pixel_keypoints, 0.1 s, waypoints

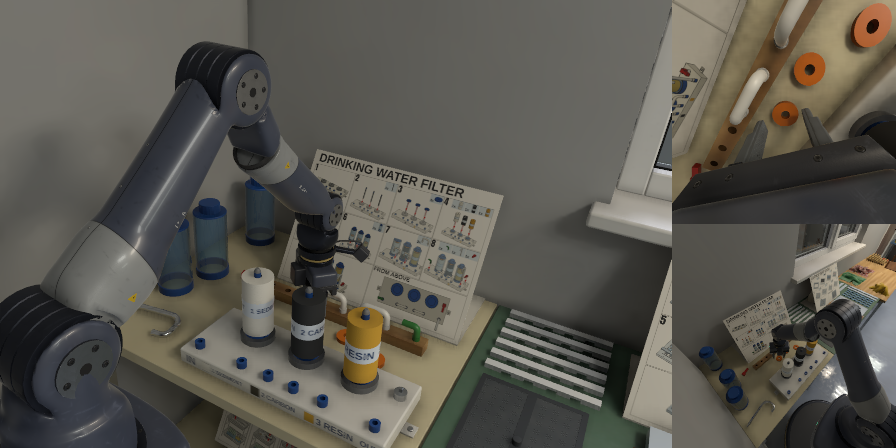R -44 173 1088, -6 89 44, 35 44 -83, 52. Base. Camera 686, 6 -89 -45

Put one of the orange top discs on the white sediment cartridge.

R479554501471618501482649502 B500501500
